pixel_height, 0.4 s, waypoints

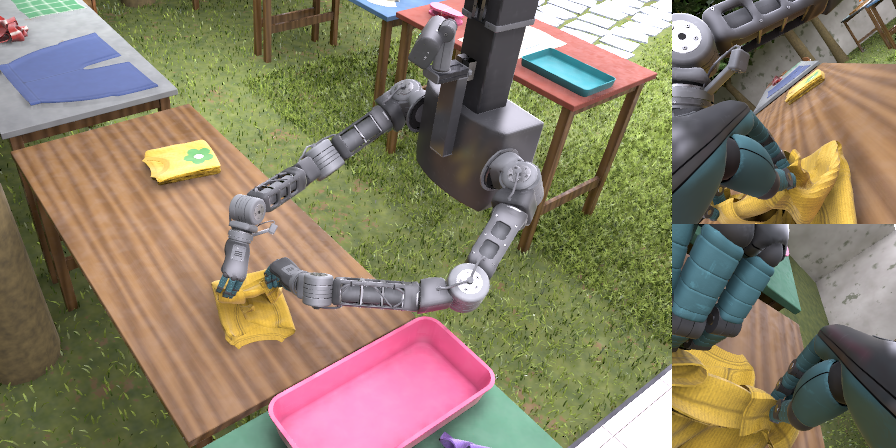R -202 1227 1196, -31 95 -8, 7 -6 -100, 0, tips 15 37 125, 21 53 126, 5 52 127, -13 47 121. L -75 1228 1236, -29 90 32, 53 43 -73, 0, tips 16 -46 124, 16 -61 124, 4 -49 126, -12 -50 122. Base. Camera 1335, 4 63 77, 100 -6 0

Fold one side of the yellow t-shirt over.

R232310065497501502499t507546473i498473486m500483490r500500500 L281301065506501499500t505462475i503522491m501514492r500500500
